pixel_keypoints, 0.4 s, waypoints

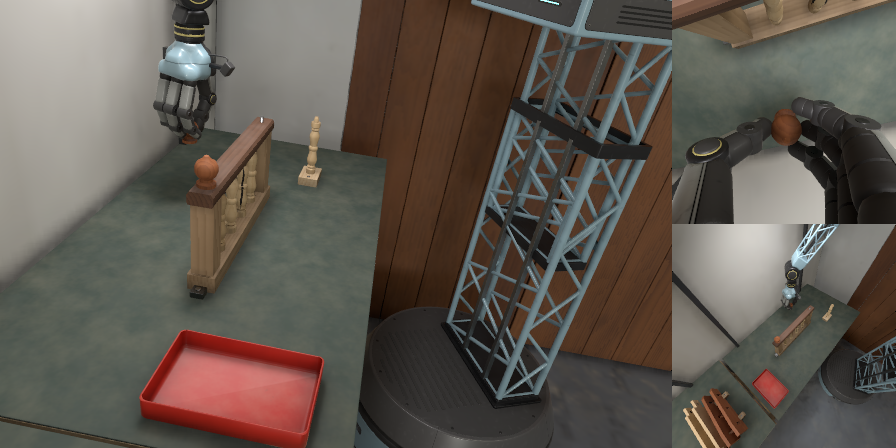R -316 -217 1107, -13 87 48, -42 39 -82, 31, tips 0 -26 176, 30 17 176, 0 29 179, -30 17 176. Camera 571, 13 -86 -49

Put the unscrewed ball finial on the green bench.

R356334543363408532349412550t500510497i500499500m500485496r500499500
